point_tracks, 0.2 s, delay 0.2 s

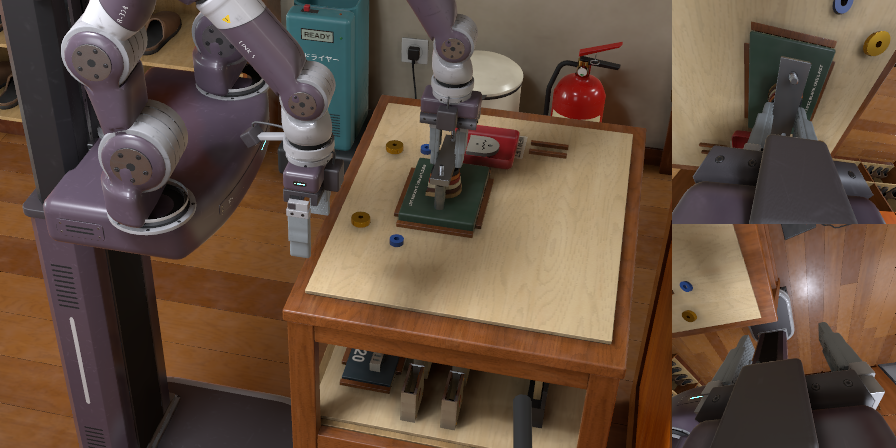R -37 4 1608, 0 80 60, -25 58 -78, 94. L 191 -116 1923, 0 80 60, -97 -16 21, 32. Base. Camera 1162, -1 -80 -60
0: (308.1, 155.9, 1.536)
1: (319.7, 203.3, 1.652)
2: (298.7, 249.6, 1.564)
10: (450.8, 94.3, 1.851)
11: (431.6, 153.1, 1.928)
12: (461.2, 157.4, 1.917)
base: (0.000, 0.000, 0.000)

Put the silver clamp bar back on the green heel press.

0: (308.0, 155.9, 1.536)
1: (319.6, 203.3, 1.652)
2: (298.6, 249.6, 1.564)
10: (450.2, 98.7, 1.856)
11: (434.0, 157.6, 1.932)
12: (457.7, 161.1, 1.923)
